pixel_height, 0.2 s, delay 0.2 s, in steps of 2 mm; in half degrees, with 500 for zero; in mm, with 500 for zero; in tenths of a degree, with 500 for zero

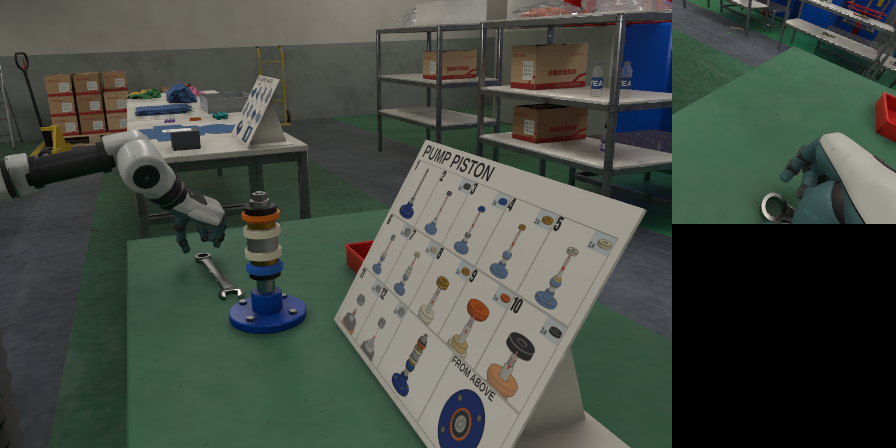R -275 373 1144, -15 94 31, 90 0 43, 29, tips 15 17 124, 15 76 125, 6 44 74, -10 40 66, -21 39 60. Base. Camera 1209, -1 29 96, 100 4 0

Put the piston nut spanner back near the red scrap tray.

R202254407500500500499t500500500i500500500m500500500r500500499l501500500 B500500500
